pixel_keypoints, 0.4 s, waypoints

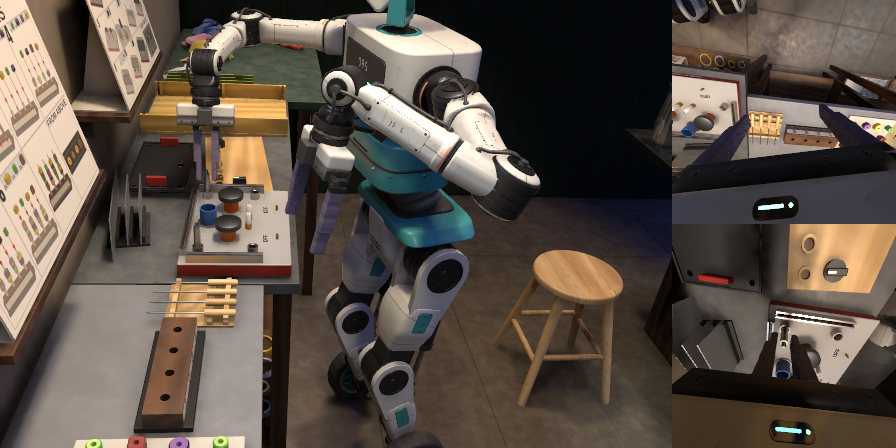R -307 -117 1554, -5 96 27, 99 2 11, 24. L -55 4 1155, -26 87 42, 36 49 -79, 128. Base. Camera 806, 7 -86 -51

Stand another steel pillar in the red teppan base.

R370323493 B500500500
